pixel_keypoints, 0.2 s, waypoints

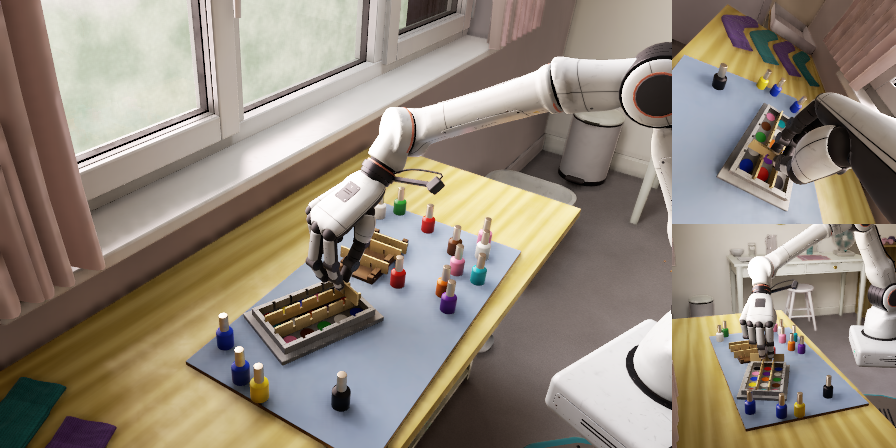R 8 97 1130, -7 87 49, -83 22 -51, 0, tips 21 57 176, 34 76 178, 9 77 177, -15 61 79, -31 60 72. Camera 782, 3 -84 -54

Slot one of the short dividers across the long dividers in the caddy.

R508493500507574500499578500t502518494i498491497m499492497r500501500l501500500
